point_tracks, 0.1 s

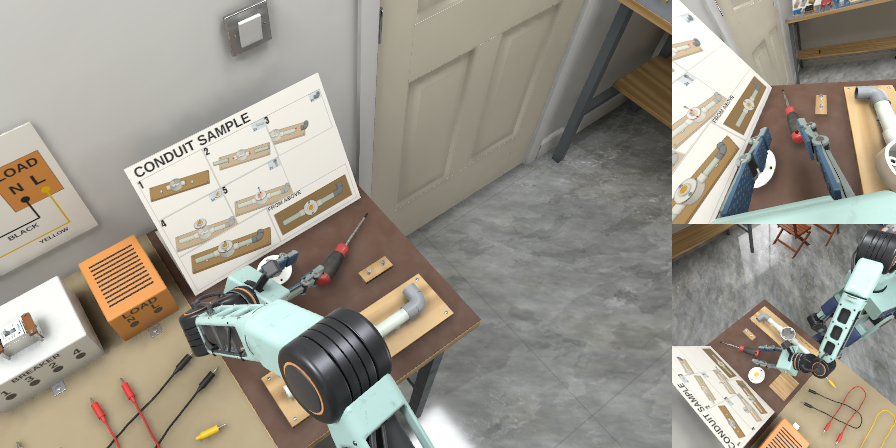R -66 83 1132, 48 -28 83, 83 46 -32, 48. Camera 1082, -2 -55 -84
0: (265.3, 288.9, 1.032)
1: (286.9, 257.6, 1.143)
2: (315.4, 274.5, 1.121)

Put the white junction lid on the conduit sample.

0: (245.4, 285.5, 1.043)
1: (264.2, 253.3, 1.155)
2: (293.8, 267.5, 1.135)
